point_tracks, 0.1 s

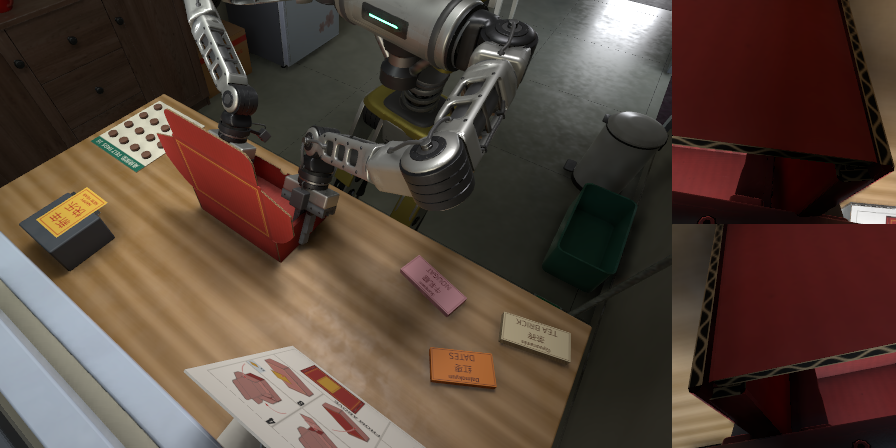R -271 -91 918, -31 84 44, 80 48 -36, 9. L -78 25 831, -26 88 41, 80 43 -42, 13. Base. Camera 699, 1 -61 -79
0: (231.4, 137.6, 0.865)
1: (217.6, 182.2, 0.923)
2: (226.0, 187.5, 0.913)
10: (311.7, 183.8, 0.782)
11: (304.7, 238.1, 0.824)
12: (293.0, 231.3, 0.838)
base: (0.000, 0.000, 0.000)

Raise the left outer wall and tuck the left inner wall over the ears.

0: (232.2, 139.5, 0.872)
1: (219.1, 184.6, 0.926)
2: (224.9, 188.3, 0.919)
10: (311.1, 188.5, 0.797)
11: (303.9, 241.9, 0.837)
12: (293.7, 236.0, 0.850)
